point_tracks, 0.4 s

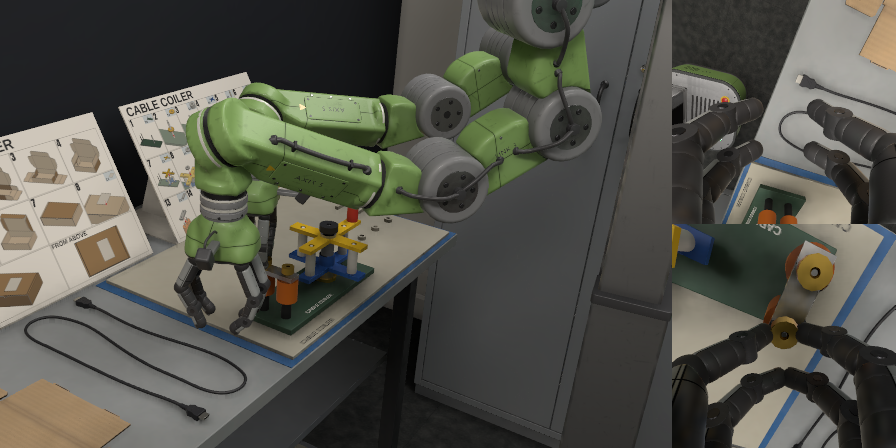R -137 55 1360, -7 91 41, -10 40 -91, 14, tips 19 -14 146, 18 16 146, -18 5 142, -18 -5 142. L -152 121 1074, -7 91 42, -98 -14 14, 32, tips 19 24 147, 18 -23 146, -18 -24 147, -18 24 146. Base. Camera 737, 7 -91 -41
0: (256.1, 189.9, 1.311)
1: (256.0, 251.1, 1.375)
2: (252.2, 259.8, 1.344)
3: (0.019, -0.014, 0.146)
4: (0.018, 0.016, 0.146)
5: (-0.018, 0.005, 0.142)
6: (-0.018, -0.005, 0.142)
10: (222.5, 232.9, 1.024)
11: (203.2, 310.6, 1.078)
12: (240.1, 316.5, 1.070)
13: (0.019, 0.024, 0.147)
14: (0.018, -0.023, 0.146)
15: (-0.018, -0.024, 0.147)
16: (-0.018, 0.024, 0.146)
base: (0.000, 0.000, 0.000)

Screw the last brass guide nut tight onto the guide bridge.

0: (258.0, 188.2, 1.318)
1: (259.6, 251.4, 1.375)
2: (252.5, 255.6, 1.359)
3: (0.018, 0.011, 0.133)
4: (0.018, -0.019, 0.127)
5: (-0.018, -0.019, 0.128)
6: (-0.018, 0.019, 0.128)
10: (222.4, 232.9, 1.024)
11: (203.0, 310.7, 1.078)
12: (240.1, 316.6, 1.070)
14: (0.018, -0.024, 0.146)
15: (-0.018, -0.025, 0.146)
16: (-0.018, 0.024, 0.147)
